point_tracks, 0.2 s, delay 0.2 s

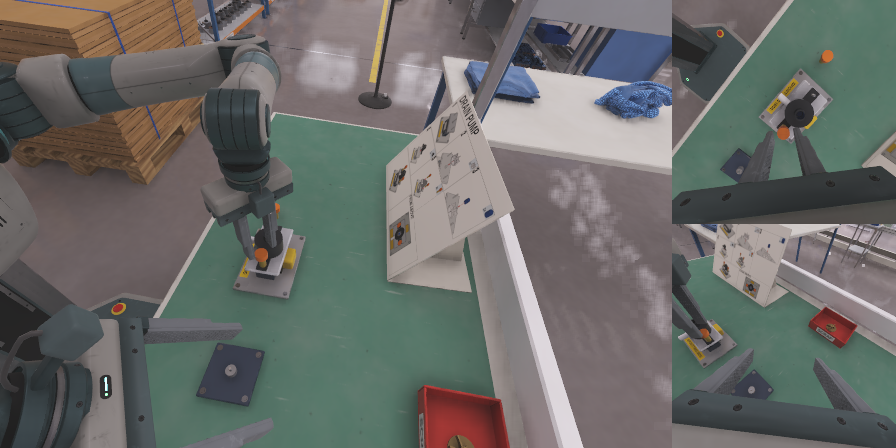R -113 184 366, 57 25 78, 46 69 -56, 110. L -143 40 571, -8 66 75, 75 -45 48, 35. Base. Camera 590, 8 -66 -75
0: (133.0, 394.0, 0.272)
1: (227.5, 327.5, 0.402)
2: (258.7, 433.3, 0.329)
10: (250.8, 198.7, 0.481)
11: (271.5, 237.4, 0.584)
12: (245.8, 251.8, 0.557)
base: (0.000, 0.000, 0.000)

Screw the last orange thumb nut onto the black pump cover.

0: (132.7, 394.3, 0.271)
1: (227.4, 327.7, 0.402)
2: (258.6, 433.6, 0.329)
10: (255.5, 164.9, 0.507)
11: (265.0, 201.9, 0.618)
12: (260.2, 226.0, 0.576)
